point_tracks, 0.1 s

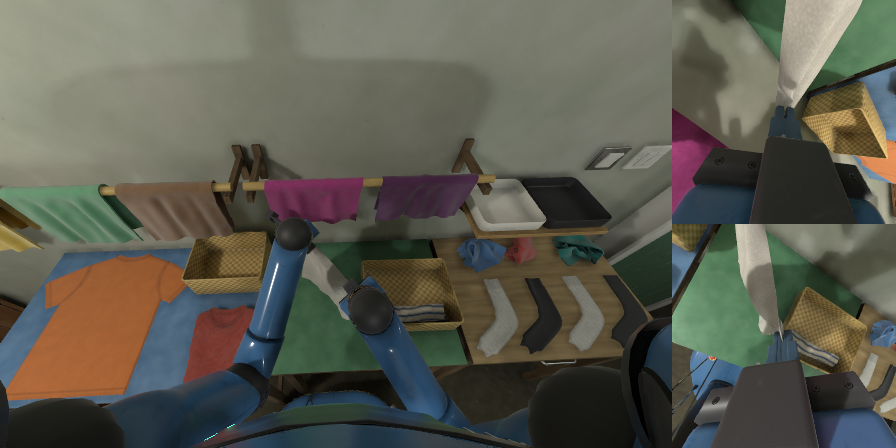R 55 176 675, -3 10 99, 74 -67 9, 2. L -98 47 776, -3 11 99, -74 67 -10, 2. Base. Head -3 52. Camera 1704, 0 -62 -78
0: (362.2, 298.9, 0.556)
1: (353.0, 293.2, 0.674)
2: (359.1, 287.4, 0.676)
10: (298.2, 236.3, 0.657)
11: (299.7, 241.2, 0.775)
12: (305.3, 236.2, 0.777)
base: (0.000, 0.000, 0.000)
head: (-0.053, 0.900)

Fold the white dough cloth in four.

0: (362.5, 299.7, 0.549)
1: (353.5, 293.1, 0.668)
2: (359.1, 287.7, 0.669)
10: (298.2, 236.7, 0.651)
11: (300.1, 240.9, 0.770)
12: (305.1, 236.3, 0.771)
